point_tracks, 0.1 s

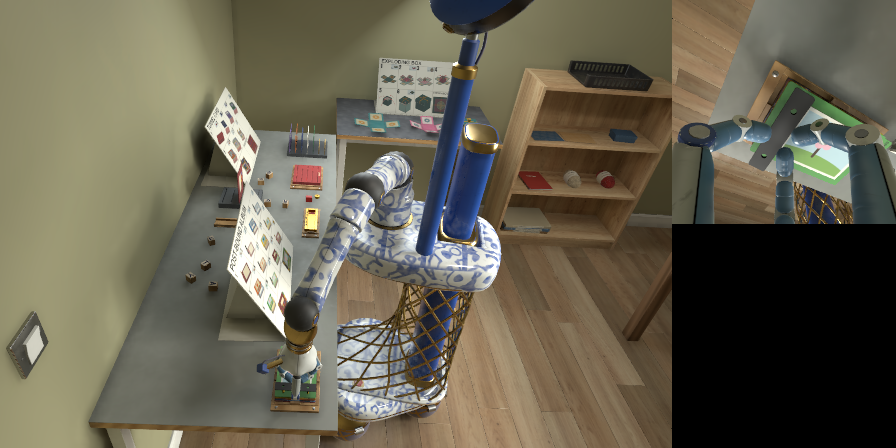R -97 392 1171, -10 80 59, 0 -60 80, 21, tips 0 -22 133, 14 9 132, -13 9 132. Base. Camera 1060, 7 -81 -59
0: (297.6, 351.9, 1.100)
1: (294.6, 390.7, 1.154)
2: (295.7, 376.3, 1.187)
3: (0.000, -0.022, 0.133)
4: (0.014, 0.009, 0.132)
5: (-0.013, 0.009, 0.132)
base: (0.000, 0.000, 0.000)

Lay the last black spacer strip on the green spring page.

0: (297.9, 354.3, 1.103)
1: (294.9, 390.3, 1.164)
2: (295.5, 381.1, 1.185)
3: (0.000, -0.019, 0.131)
4: (0.014, 0.007, 0.131)
5: (-0.013, 0.006, 0.131)
